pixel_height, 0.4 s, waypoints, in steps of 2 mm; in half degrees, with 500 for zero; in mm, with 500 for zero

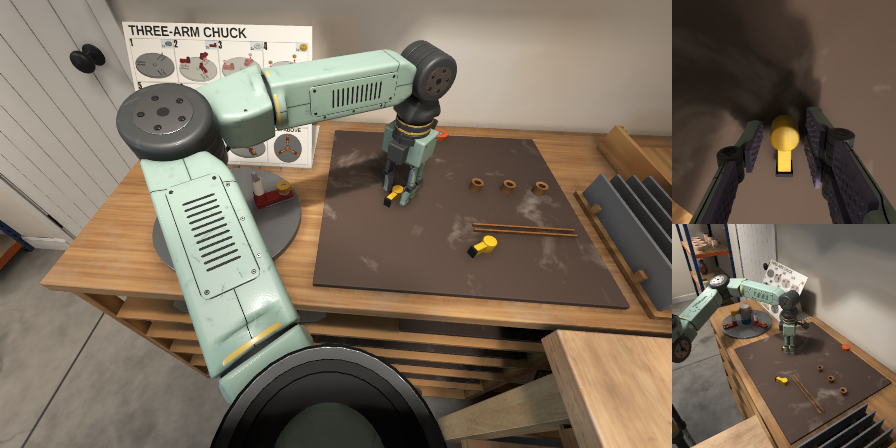R 136 441 459, 0 100 0, 74 0 -67, 39. Camera 1337, 0 78 63, 100 0 0

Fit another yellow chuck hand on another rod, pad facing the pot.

R397188448500500500476
